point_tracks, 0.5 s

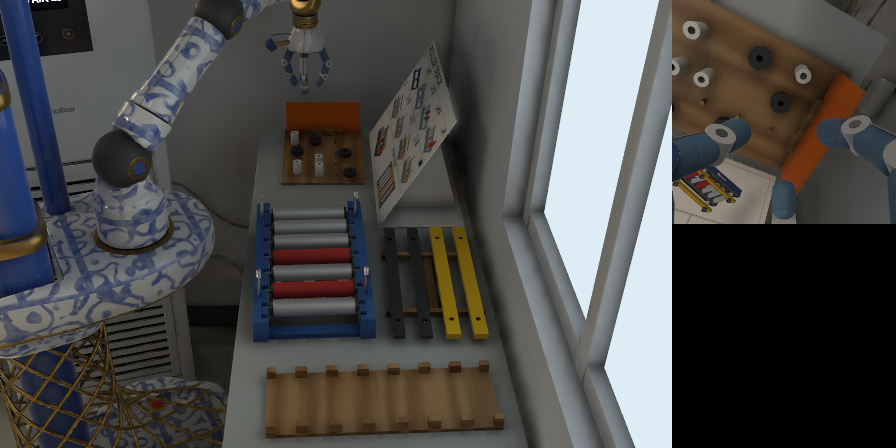R -73 -342 2056, -1 82 57, 5 -57 82, 50, tips 0 -33 146, 29 17 146, -28 16 147. Base. Camera 1071, 0 -82 -57
0: (304.4, 35.4, 1.988)
1: (303.9, 88.6, 2.027)
2: (306.3, 76.1, 2.085)
3: (0.000, -0.033, 0.146)
4: (0.029, 0.017, 0.146)
5: (-0.028, 0.016, 0.147)
base: (0.000, 0.000, 0.000)

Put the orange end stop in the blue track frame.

0: (304.7, 35.5, 1.986)
1: (304.2, 88.7, 2.026)
2: (306.5, 76.2, 2.083)
5: (-0.028, 0.017, 0.146)
base: (0.009, 0.025, 0.063)
